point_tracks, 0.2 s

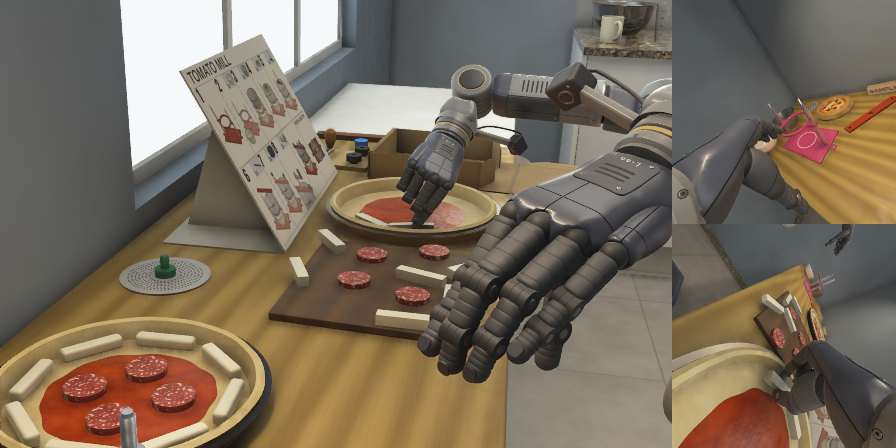R 124 -2 1256, -45 85 27, -14 23 -96, 4, tips 15 33 125, 16 59 126, 7 44 72, -10 41 64, -21 39 58. L 98 74 487, -38 91 15, 68 17 71, 96, tips 15 12 123, 21 -106 124, 4 -106 125, -13 -107 122, -28 -104 102. Base. Camera 1322, 2 -94 -35
0: (453.3, 153.3, 1.224)
1: (415.6, 219.8, 1.268)
2: (414.8, 223.3, 1.245)
3: (0.015, 0.033, 0.125)
4: (0.016, 0.059, 0.126)
5: (0.007, 0.044, 0.072)
6: (-0.010, 0.041, 0.064)
7: (-0.021, 0.039, 0.058)
10: (585.5, 160.6, 0.469)
11: (547.6, 351.6, 0.528)
12: (442.4, 340.1, 0.446)
13: (0.015, 0.012, 0.123)
14: (0.021, -0.106, 0.124)
15: (0.004, -0.106, 0.125)
16: (-0.013, -0.107, 0.122)
17: (-0.028, -0.104, 0.102)
base: (0.000, 0.000, 0.000)

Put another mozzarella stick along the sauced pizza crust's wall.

0: (453.3, 156.4, 1.225)
1: (415.5, 223.0, 1.267)
2: (414.9, 225.9, 1.247)
3: (0.015, 0.035, 0.124)
4: (0.016, 0.056, 0.125)
6: (-0.010, 0.040, 0.064)
7: (-0.021, 0.039, 0.059)
10: (586.1, 160.3, 0.469)
11: (548.0, 351.1, 0.528)
12: (443.0, 339.7, 0.446)
